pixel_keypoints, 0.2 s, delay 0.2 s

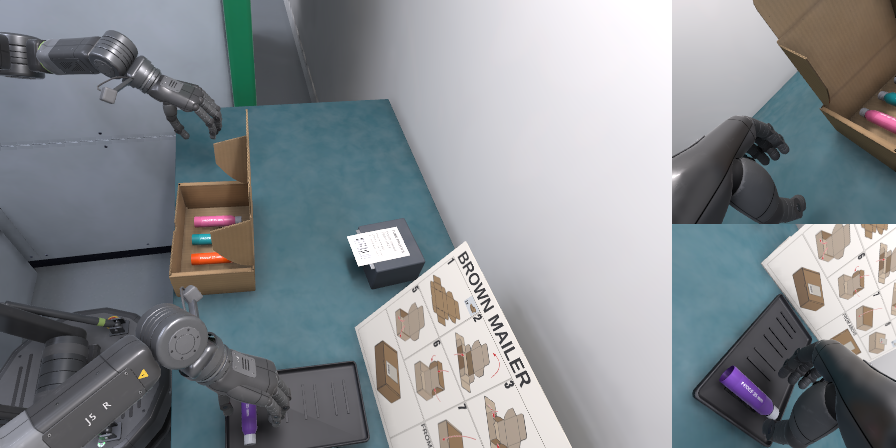R -139 292 702, -14 82 55, 96 -2 26, 52, tips 14 14 125, 21 80 126, 4 80 125, -12 81 121, -27 83 109. L -311 -206 989, 16 62 76, -98 2 19, 52, tips 15 -13 124, 21 -80 125, 3 -81 125, -12 -81 122, -27 -83 109. Base. Camera 1671, 9 -61 -79

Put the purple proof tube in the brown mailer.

R417703532398775533429771523t501514500i500488500m500488500r500489500l500490500 L340296500347365501379362499t500500500i501500500m500500500r500499500l500500500 B500500500
